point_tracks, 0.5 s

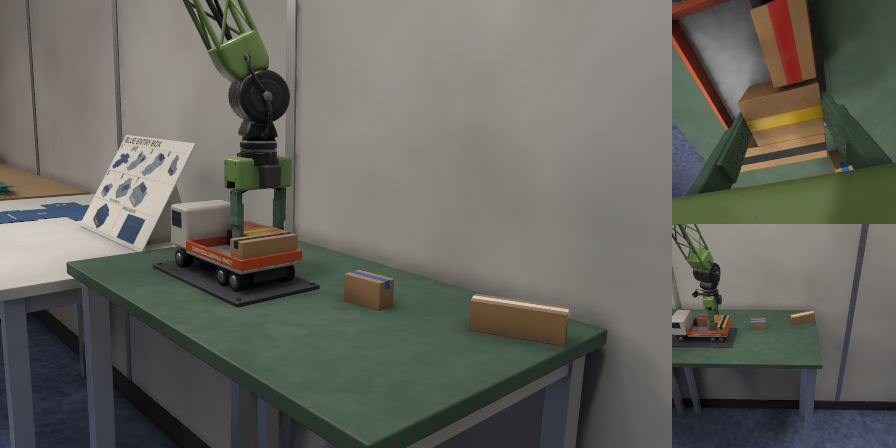R -136 22 1070, -2 98 19, 75 -11 65, 74. Base. Camera 313, 3 -98 -19
0: (257.6, 167.4, 1.047)
1: (234.9, 238.6, 1.040)
2: (279.2, 232.1, 1.101)
base: (0.000, 0.000, 0.000)

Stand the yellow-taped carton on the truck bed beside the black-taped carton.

0: (257.6, 167.3, 1.048)
1: (231.2, 239.0, 1.035)
2: (282.5, 231.7, 1.106)
